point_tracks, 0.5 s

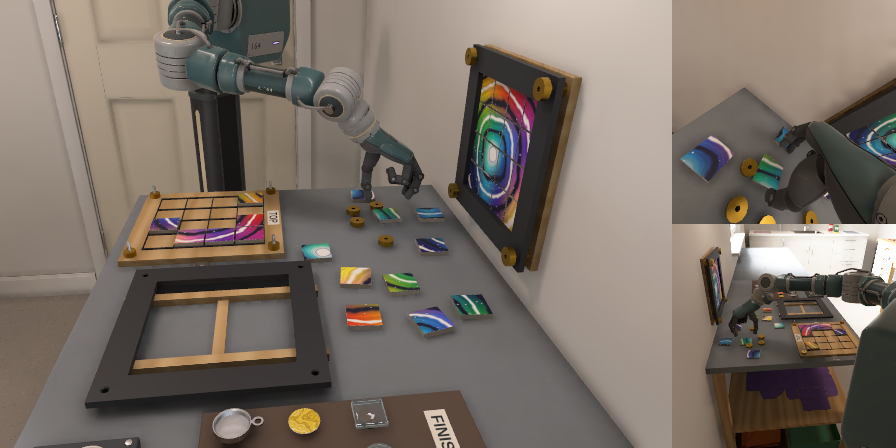R 101 -62 994, -1 89 46, 98 -8 18, 62, tips 15 8 124, 24 85 125, 7 85 125, -10 40 66, -22 39 59. Base. Camera 452, 2 -89 -46
0: (391.1, 130.8, 0.939)
1: (366.7, 192.2, 0.987)
2: (407.3, 189.4, 1.001)
3: (0.015, 0.008, 0.124)
4: (0.024, 0.085, 0.125)
5: (0.007, 0.085, 0.125)
6: (-0.010, 0.040, 0.066)
7: (-0.022, 0.039, 0.059)
base: (0.000, 0.000, 0.000)

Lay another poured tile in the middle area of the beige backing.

0: (389.3, 153.0, 0.958)
1: (365.4, 212.2, 1.006)
2: (405.4, 209.2, 1.020)
4: (0.023, 0.085, 0.125)
